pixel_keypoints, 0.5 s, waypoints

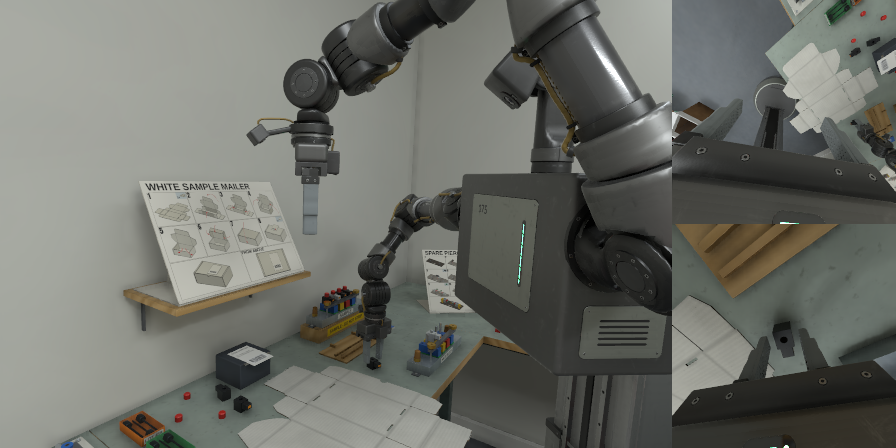R 118 424 1253, -3 99 12, 79 -4 61, 41. L -43 -4 634, -3 99 12, -8 -12 99, 110. Camera 605, 3 -99 -12

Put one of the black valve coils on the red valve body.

R537649502530705508539701496 L474383500472489500473503501
